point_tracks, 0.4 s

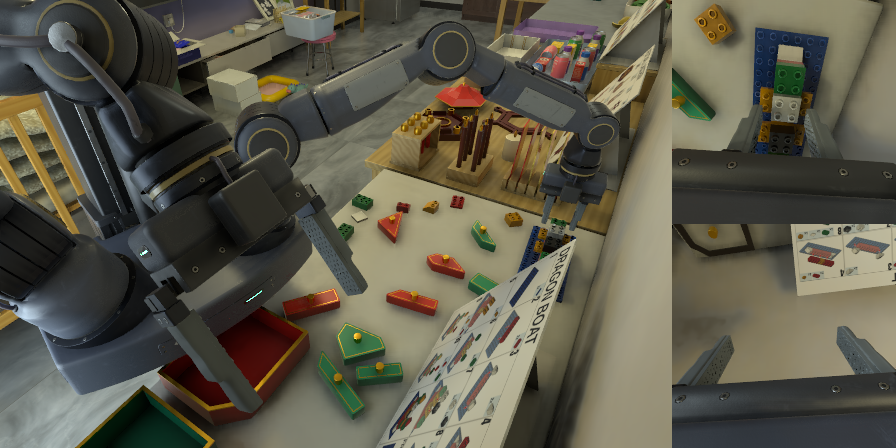R -24 76 314, 53 83 17, 60 -52 61, 110. L 481 -8 935, 4 78 63, 88 27 -38, 44. Base. Camera 692, -3 -78 -63
0: (203.7, 188.9, 0.293)
1: (234.7, 396.9, 0.274)
2: (352.9, 275.4, 0.354)
10: (575.5, 172.1, 0.860)
11: (574.7, 223.5, 0.923)
12: (542.3, 215.6, 0.948)
base: (0.000, 0.000, 0.000)

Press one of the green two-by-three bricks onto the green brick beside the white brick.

0: (203.6, 189.0, 0.293)
1: (234.5, 397.0, 0.274)
2: (352.7, 275.4, 0.354)
10: (548.1, 159.2, 0.849)
11: (546.3, 206.9, 0.926)
12: (517.7, 206.5, 0.930)
